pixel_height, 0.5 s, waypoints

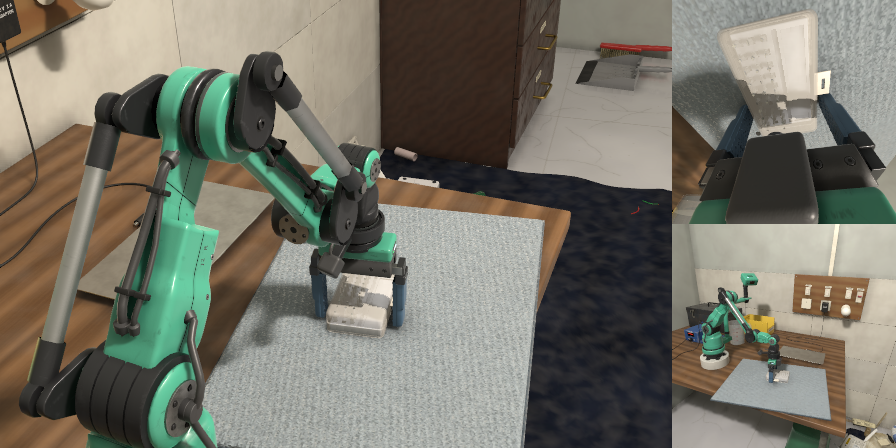R 4 590 754, 0 100 0, 97 0 -24, 76. Camera 619, -2 54 84, 100 4 0

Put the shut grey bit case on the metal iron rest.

R359307029500501500483
